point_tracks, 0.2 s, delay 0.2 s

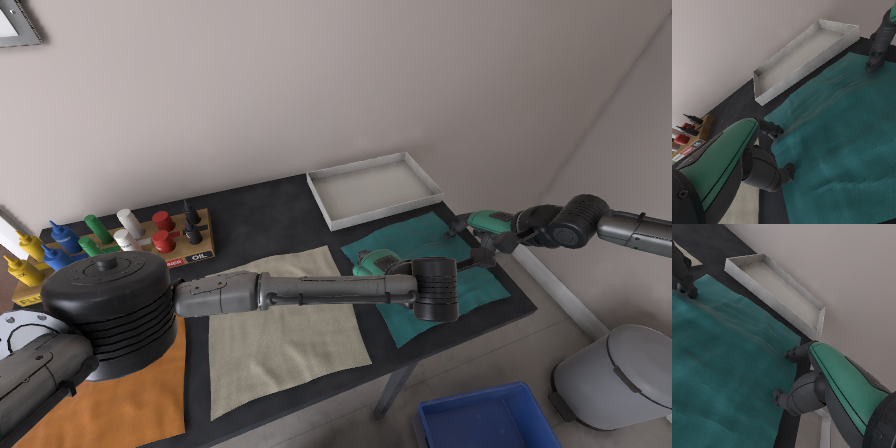R 272 61 625, -6 68 73, -40 -69 61, 58, tips 14 33 124, 21 105 124, 4 107 125, -10 42 60, -22 40 55. L 88 124 564, 2 65 76, 42 69 -60, 56, tips 16 -35 123, 21 -106 124, 4 -107 125, -10 -40 66, -21 -39 60. Base. Head -9 41. Camera 511, 2 -68 -74
0: (492.4, 211.3, 0.538)
1: (479.8, 267.4, 0.601)
2: (454.7, 239.0, 0.649)
3: (0.014, 0.033, 0.124)
4: (0.021, 0.105, 0.124)
5: (0.004, 0.107, 0.125)
6: (-0.010, 0.042, 0.060)
7: (-0.022, 0.040, 0.055)
10: (389.9, 252.5, 0.473)
11: (393.3, 306.9, 0.541)
12: (372.4, 273.4, 0.587)
13: (0.016, -0.035, 0.123)
14: (0.021, -0.106, 0.124)
15: (0.004, -0.107, 0.125)
16: (-0.010, -0.040, 0.066)
17: (-0.021, -0.039, 0.060)
base: (0.000, 0.000, 0.000)
head: (-0.149, 0.721)

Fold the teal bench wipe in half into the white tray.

0: (491.2, 213.1, 0.542)
1: (478.4, 268.1, 0.606)
2: (454.5, 241.3, 0.652)
4: (0.021, 0.106, 0.124)
5: (0.004, 0.097, 0.126)
7: (-0.021, 0.040, 0.055)
10: (389.0, 253.2, 0.477)
11: (392.3, 307.1, 0.546)
12: (372.0, 274.6, 0.591)
13: (0.018, -0.036, 0.123)
14: (0.021, -0.107, 0.124)
head: (-0.151, 0.720)
